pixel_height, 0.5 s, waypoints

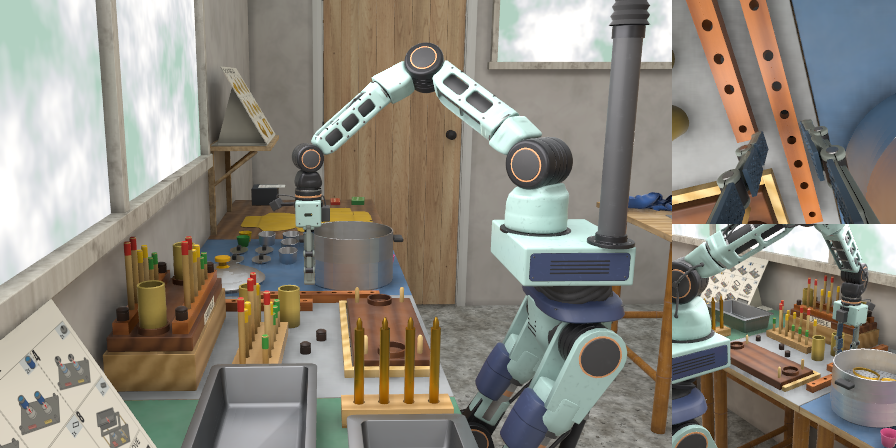R -65 466 1595, 1 100 -1, -2 1 100, 43. Base. Camera 541, 0 21 98, 100 0 0

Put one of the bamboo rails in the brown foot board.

R309280052501500500500 B500500500
